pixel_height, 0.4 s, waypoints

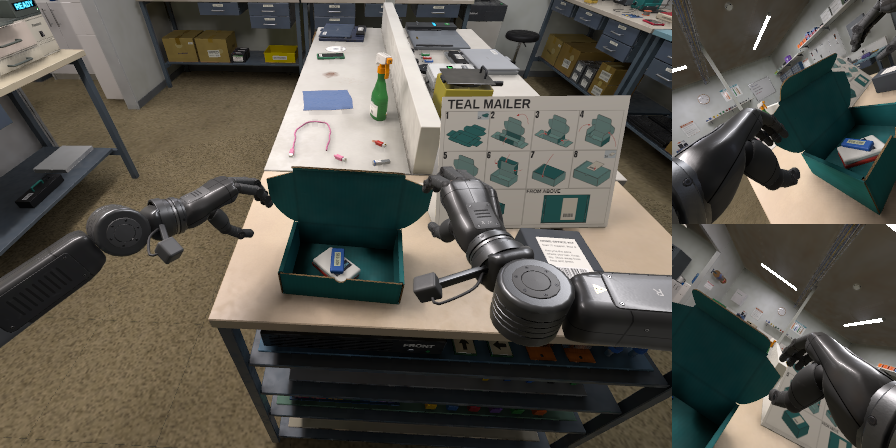R 158 343 409, -13 65 75, -6 -76 65, 47, tips 15 16 124, 21 78 126, 4 78 125, -13 78 122, -28 79 109. L -150 410 463, 52 77 35, -48 61 -63, 51, tips 15 -12 124, 21 -78 125, 4 -78 125, -12 -79 122, -27 -81 109. Base. Head 3 42. Camera 550, 0 68 73, 100 0 0

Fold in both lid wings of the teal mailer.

R457196185483491511501t500499500i500501500m500500500r500501500l500501500 L243185166498481500497t500497500i500500500m500499500r500500500l500500500 B500500500
